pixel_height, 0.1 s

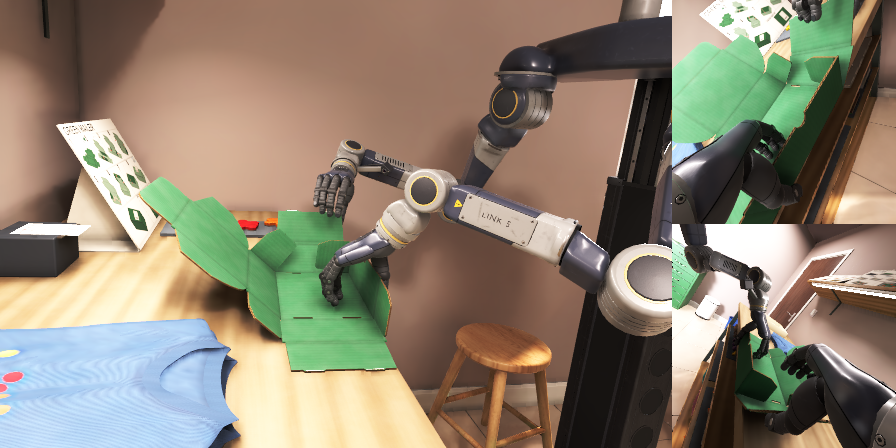R 19 224 1006, -10 85 -52, -15 -53 -84, 67, tips 14 5 124, 21 86 125, 4 87 125, -12 87 122, -28 89 109. L 60 314 775, 3 100 4, 93 -1 -37, 60, tips 16 -11 124, 21 -84 125, 3 -88 124, -12 -78 122, -28 -80 109. Base. Camera 331, 2 23 97, 100 -7 0

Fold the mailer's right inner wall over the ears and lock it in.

R341214120509485498497t499504501i500500500m500500500r500500500l501499500 L358302008500501496496t499498500i500502500m501504501r500500500l500500500 B500500500
